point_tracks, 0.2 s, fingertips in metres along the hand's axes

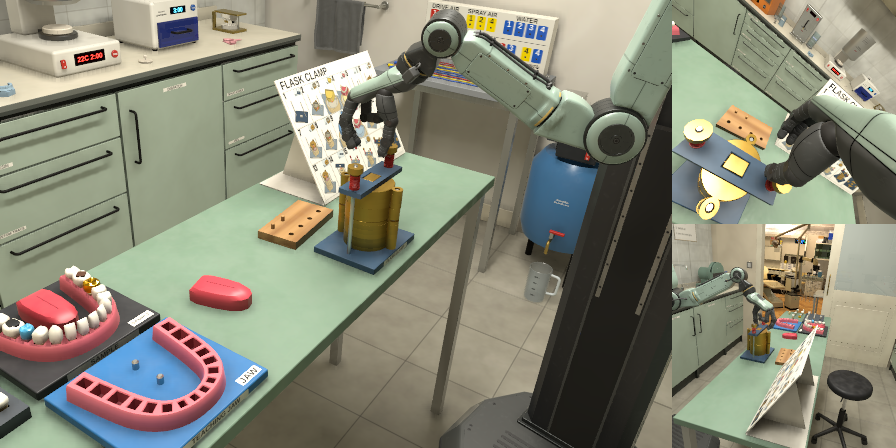R 64 -163 1217, -6 88 48, -85 -30 45, 49, tips 24 20 150, 30 88 150, 8 88 150, -13 48 79. Base. Camera 1489, 6 -88 -48
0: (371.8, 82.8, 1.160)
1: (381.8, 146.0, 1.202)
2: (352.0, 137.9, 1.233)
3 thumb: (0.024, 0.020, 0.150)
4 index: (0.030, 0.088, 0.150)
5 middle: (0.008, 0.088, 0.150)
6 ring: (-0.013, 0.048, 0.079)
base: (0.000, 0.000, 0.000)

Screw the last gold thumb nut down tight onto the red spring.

0: (374.1, 80.0, 1.179)
1: (382.2, 141.9, 1.222)
2: (355.8, 134.7, 1.250)
3 thumb: (0.019, 0.027, 0.148)
4 index: (0.031, 0.088, 0.150)
6 ring: (-0.013, 0.049, 0.079)
